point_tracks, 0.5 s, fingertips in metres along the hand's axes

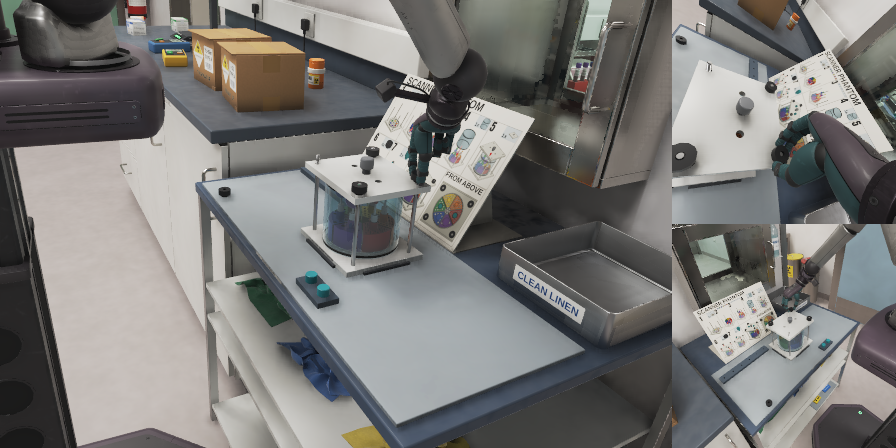R 149 -91 1002, -7 87 49, 1 -49 87, 19, tips 14 28 124, 24 63 125, 6 61 125, -10 42 56, -22 42 51. Base. Camera 1317, 6 -89 -44
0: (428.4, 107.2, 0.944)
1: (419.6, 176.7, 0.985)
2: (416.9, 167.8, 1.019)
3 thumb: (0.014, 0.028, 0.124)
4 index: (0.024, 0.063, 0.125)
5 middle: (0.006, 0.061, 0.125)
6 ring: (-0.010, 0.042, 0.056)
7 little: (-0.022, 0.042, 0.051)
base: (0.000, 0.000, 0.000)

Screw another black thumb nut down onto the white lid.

0: (427.3, 109.0, 0.944)
1: (417.0, 176.4, 0.992)
2: (418.9, 171.3, 1.012)
3 thumb: (0.016, 0.042, 0.120)
4 index: (0.023, 0.056, 0.123)
5 middle: (0.006, 0.054, 0.122)
6 ring: (-0.010, 0.043, 0.056)
7 little: (-0.021, 0.041, 0.052)
